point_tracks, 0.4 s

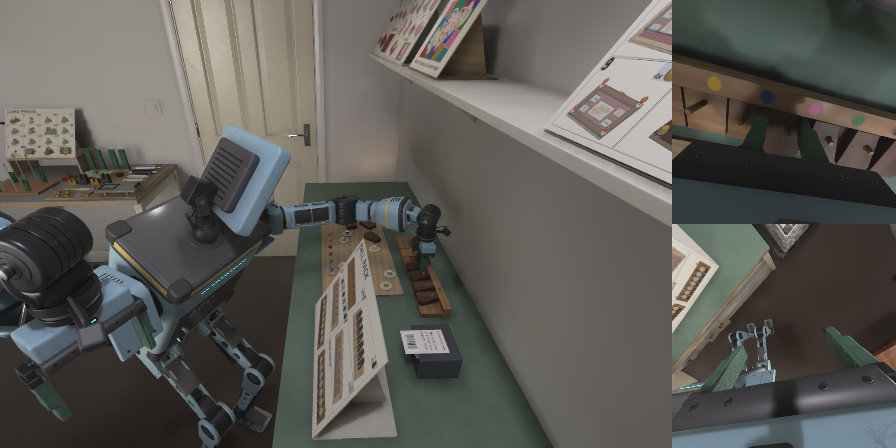R -317 206 459, 0 86 50, -47 45 -76, 110. L 317 154 1235, -1 86 51, 5 51 -86, 38. Base. Camera 793, 0 -86 -51
0: (72.6, 307.3, 0.398)
1: (149.6, 337.4, 0.508)
2: (55.5, 411.8, 0.409)
10: (424.3, 237.3, 1.173)
11: (421.8, 269.0, 1.210)
12: (417.5, 259.3, 1.260)
base: (0.000, 0.000, 0.000)

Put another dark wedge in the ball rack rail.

0: (73.0, 307.2, 0.398)
1: (149.9, 337.4, 0.508)
2: (55.9, 411.7, 0.409)
10: (424.2, 237.6, 1.174)
11: (422.3, 270.6, 1.204)
12: (417.0, 258.4, 1.267)
